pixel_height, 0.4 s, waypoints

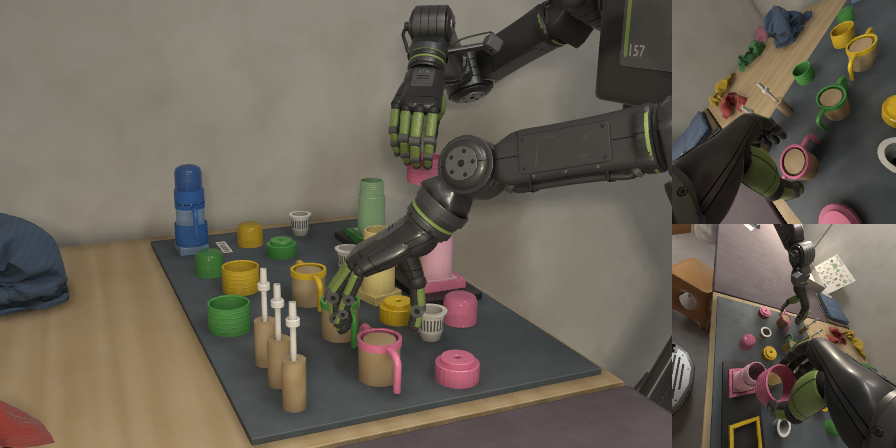R 143 249 1229, 0 100 1, -26 1 -96, 52, tips 14 13 124, 21 80 126, 4 80 125, -12 72 122, -27 75 109. L 52 382 893, 0 100 1, 99 0 -16, 68, tips 15 -6 125, 21 -89 125, 4 -88 125, -12 -89 122, -28 -91 108. Base. Camera 470, 0 28 96, 100 1 0

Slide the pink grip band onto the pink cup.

R438183184500488500485t502522497i499485498m500491498r500500500l500500500 L379318088500500500501t500500500i500501500m500500500r500499500l500500500 B500500500
